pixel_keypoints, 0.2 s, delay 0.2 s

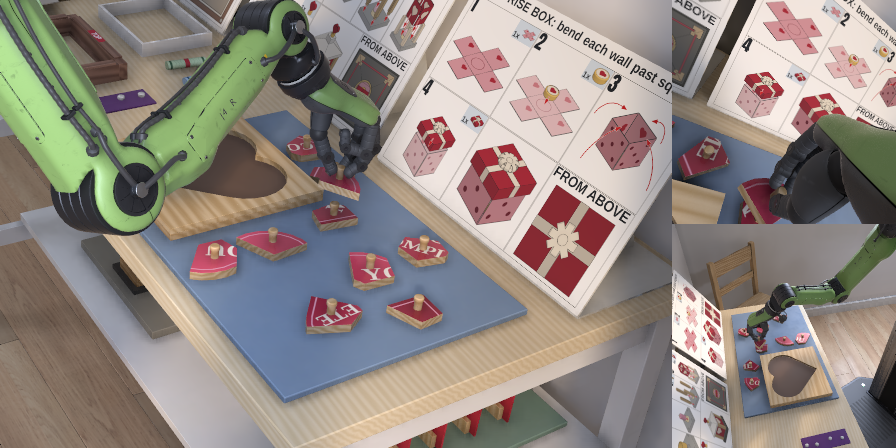R 5 -75 1426, -8 84 53, 95 -9 29, 5, tips 15 37 124, 24 56 125, 6 57 125, -10 41 61. Base. Camera 795, 9 -84 -54

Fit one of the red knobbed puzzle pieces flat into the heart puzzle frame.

R442230550432358546443352549t500504499i500498499m500498499r500500500
